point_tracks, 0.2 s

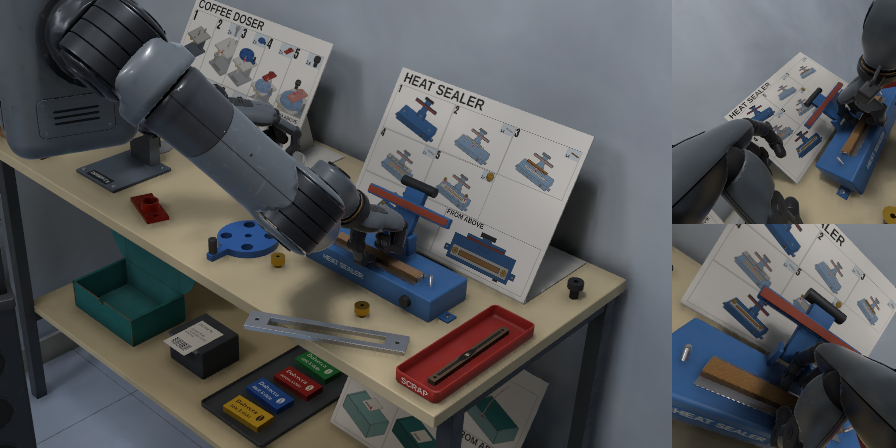R 74 60 1812, 6 83 56, 84 -35 42, 8, tips 17 30 107, 25 63 110, 6 45 63, -14 43 56. L -112 -113 1857, 28 79 55, -92 39 -10, 30, tips 17 -14 110, 27 -79 111, 6 -43 75, -13 -41 66. Base. Camera 1001, 2 -87 -50
0: (375.5, 199.1, 1.745)
1: (371.4, 261.0, 1.806)
2: (384.8, 255.1, 1.818)
3: (0.017, 0.030, 0.107)
4: (0.025, 0.063, 0.110)
5: (0.006, 0.045, 0.063)
6: (-0.014, 0.043, 0.056)
10: (248.9, 100.2, 1.791)
11: (257.8, 164.0, 1.854)
12: (284.3, 152.9, 1.859)
13: (0.017, -0.014, 0.110)
14: (0.027, -0.079, 0.111)
15: (0.006, -0.043, 0.075)
16: (-0.013, -0.041, 0.066)
base: (0.000, 0.000, 0.000)

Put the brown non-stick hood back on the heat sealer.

0: (375.9, 199.2, 1.745)
1: (371.2, 261.3, 1.806)
2: (385.5, 255.1, 1.819)
3: (0.017, 0.028, 0.107)
4: (0.025, 0.065, 0.110)
6: (-0.013, 0.043, 0.056)
10: (249.1, 100.1, 1.791)
11: (257.4, 164.2, 1.854)
12: (285.1, 152.6, 1.859)
13: (0.017, -0.013, 0.111)
14: (0.027, -0.080, 0.112)
15: (0.006, -0.044, 0.074)
16: (-0.013, -0.041, 0.067)
